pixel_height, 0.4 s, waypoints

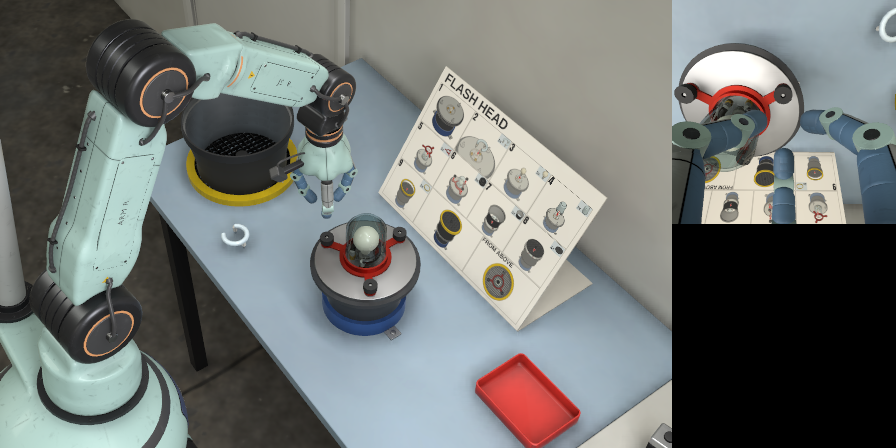R -18 1166 1082, 0 100 -1, -9 1 100, 32, tips 0 -24 147, 21 12 147, -21 12 146. Base. Camera 1408, 0 75 66, 100 0 0

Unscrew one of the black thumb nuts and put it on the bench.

R326234151499500500501t500500500i499500500m500500500 B500500500
